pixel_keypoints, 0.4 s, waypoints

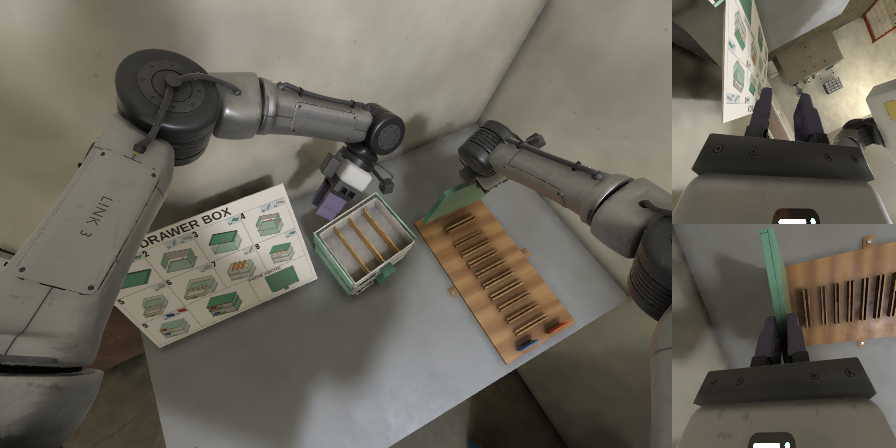R 341 -108 717, 38 18 91, 44 83 -35, 12. L -23 -34 595, -55 77 31, 23 50 -84, 30. Base. Head 17 66. Camera 815, 0 -41 -91

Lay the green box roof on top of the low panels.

R730449333681476366686489374 L530414412497507448503490456 B500500500
